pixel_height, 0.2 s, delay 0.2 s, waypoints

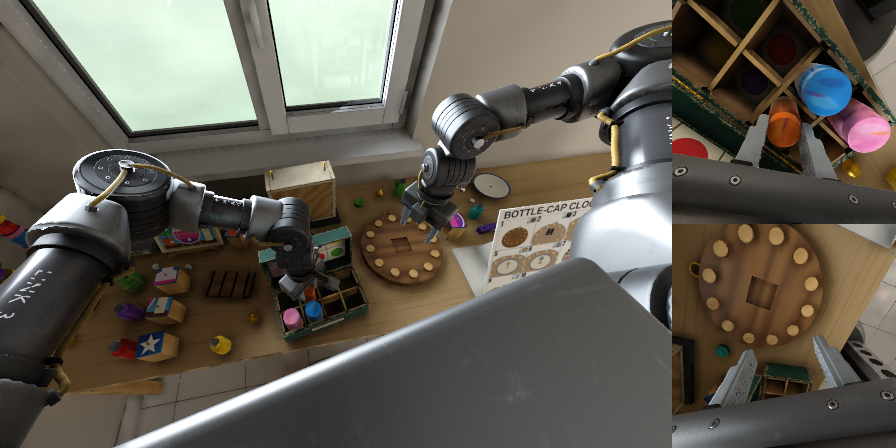R 206 513 352, 0 100 0, 67 0 -74, 66. L -79 650 242, 2 100 -2, -65 0 -76, 35. Base. Head -20 54. Camera 727, 0 81 58, 100 0 0

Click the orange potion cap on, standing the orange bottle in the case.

R415228214499500501500 L306289076500500500510 B500500500 E501500
